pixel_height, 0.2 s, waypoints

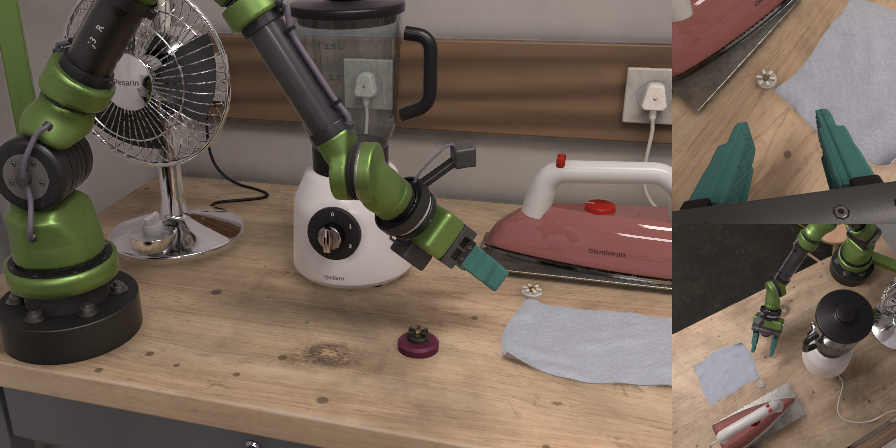R 157 422 867, 66 68 32, 43 0 -90, 52. Camera 496, -1 38 92, 100 3 0

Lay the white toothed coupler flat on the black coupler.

R504260066500485500500
